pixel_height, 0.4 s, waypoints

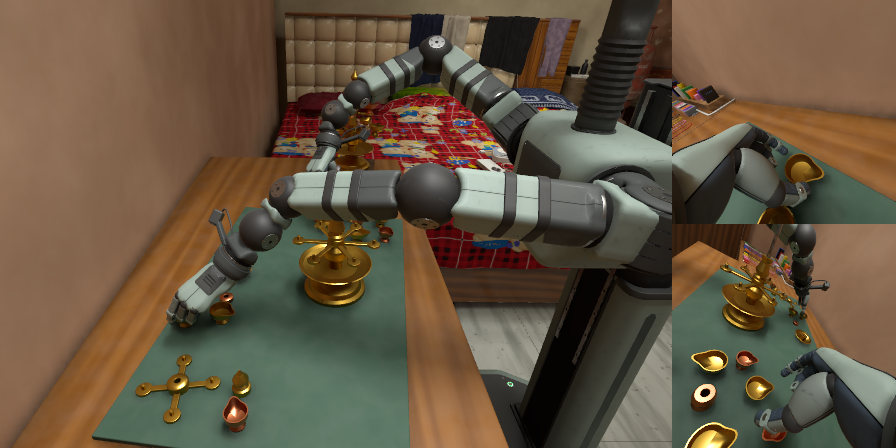R -9 449 924, 22 96 -17, -63 1 -77, 35, tips 13 7 105, 13 72 106, 5 37 63, -8 34 56. L -249 499 557, -42 87 26, 52 0 85, 28, tips 13 -12 104, 12 -68 105, 6 -36 62, -8 -34 55. Base. Camera 547, 1 50 87, 100 -2 0

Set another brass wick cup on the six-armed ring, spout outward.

R327194098500500500499t500500500i500500500m500499500r500500500 L184312037500500501492t500496500i500508500m500499500r500500499
